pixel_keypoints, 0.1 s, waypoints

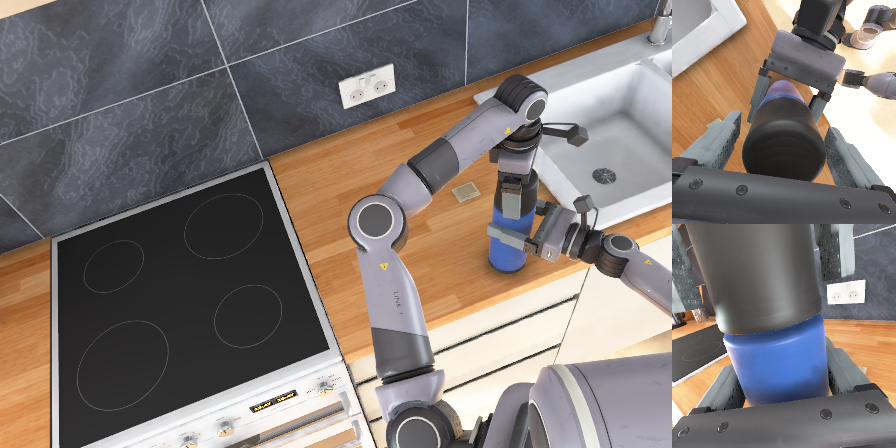R 324 -19 1057, -82 -36 45, 55 -71 44, 76. L 328 -60 986, 23 62 75, -39 77 -51, 94. Camera 1014, -16 -60 -78

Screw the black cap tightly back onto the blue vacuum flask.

R726519500656508502674462498 L663378514679485496685414500
